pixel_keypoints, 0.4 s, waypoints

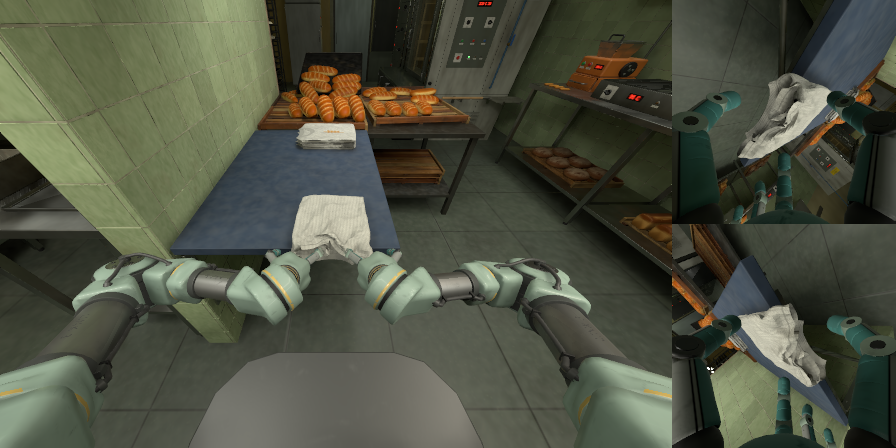R 92 107 599, -1 -2 100, -86 50 0, 107, tips 0 -61 147, 53 31 147, -54 31 147. L -103 108 598, -1 -2 100, -87 -49 -2, 107, tips 0 61 147, 53 -31 147, -53 -31 147. Base. Head 0 42. Camera 560, 0 -74 -67

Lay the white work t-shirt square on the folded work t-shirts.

R538618603552554536512580583t500499500i500500499m500500500 L456619601442556537480580580t500500500i500500500m500500500 B500500500
